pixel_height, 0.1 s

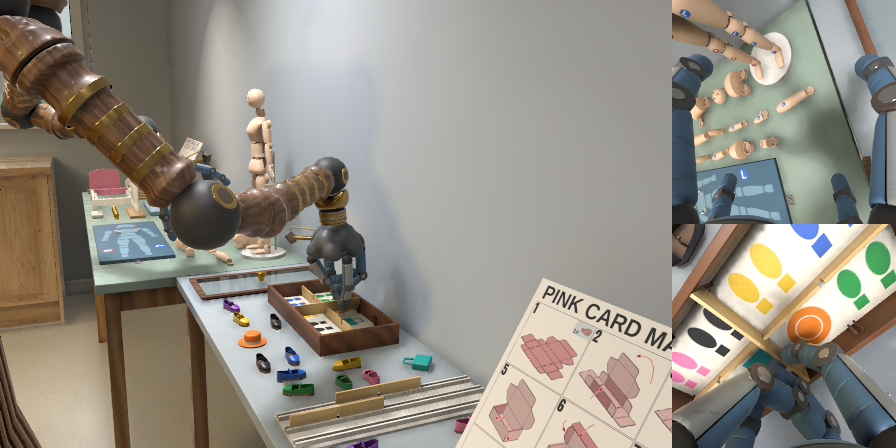R 12 454 1331, 10 99 5, 92 -11 38, 0, tips 0 35 115, 9 -1 177, 0 -8 139, -9 -1 177. L -385 320 1734, 38 78 49, 70 10 -70, 195, tips 0 110 179, 110 0 179, 0 -110 179, -110 0 179. Base. Camera 500, 0 21 98, 100 0 0

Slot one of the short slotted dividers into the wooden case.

R340300042t500499506i485500491m500493489r515500490 L198207180500500500500 B500500500
